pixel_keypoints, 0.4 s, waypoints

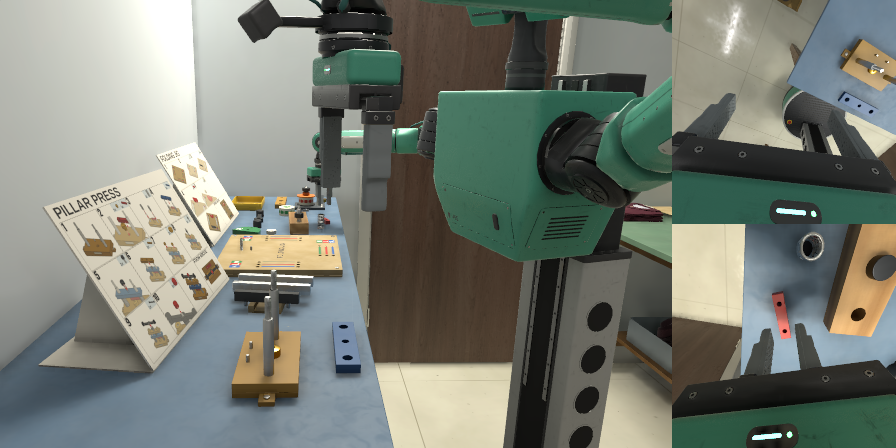R -43 -79 1780, -1 97 24, -92 8 -38, 26. L 14 -37 491, -2 97 24, -32 -24 92, 110. Base. Camera 431, 2 -97 -24

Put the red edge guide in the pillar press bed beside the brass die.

R487439510493489510481490510 L516247500492426500539460500 B500500500
